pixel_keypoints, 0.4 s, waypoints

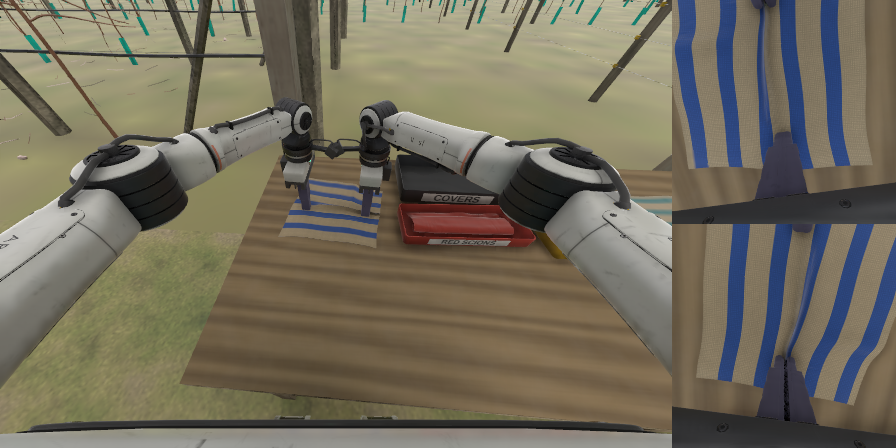R 85 -38 643, 0 66 75, 16 -74 65, 2. L -87 -56 659, 0 63 77, -12 77 -63, 0. Base. Head 0 49. Camera 472, 0 -66 -75

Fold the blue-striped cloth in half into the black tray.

R533429503528482507529477498 L465425495469478495470471496 B500500500 E500500
